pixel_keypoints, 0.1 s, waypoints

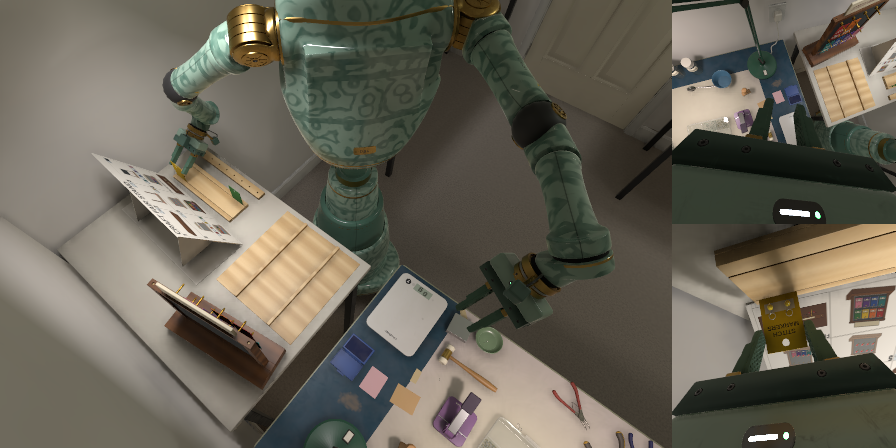R -551 -202 1376, -51 84 19, 78 54 -32, 55. L 234 160 684, -55 58 60, -35 -81 47, 30. Base. Camera 1156, 0 -50 -87

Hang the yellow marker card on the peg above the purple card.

R353344451332384451344399453 L689584501625616501640655501 B500500501
